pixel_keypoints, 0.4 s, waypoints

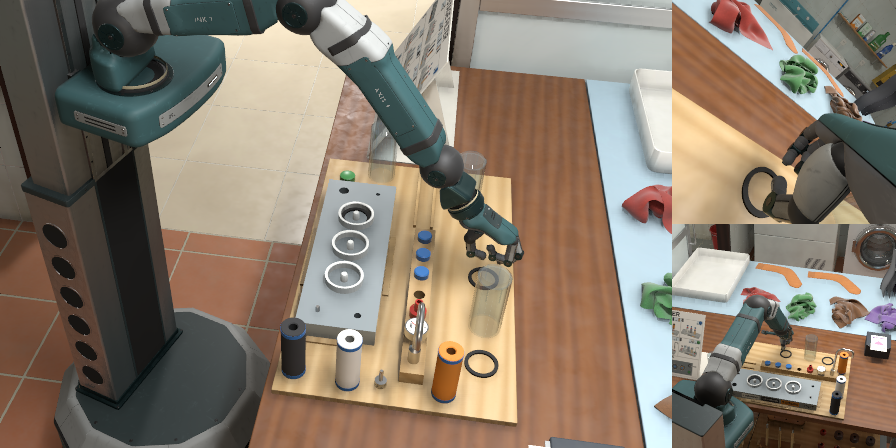R 286 73 1507, -3 75 66, 95 23 -22, 8, tips 18 30 106, 18 64 108, 6 43 74. Base. Camera 1096, 3 -75 -66

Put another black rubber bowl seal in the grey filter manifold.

R672502503655572502667577503t500500500i500500500m500500500 B500500500
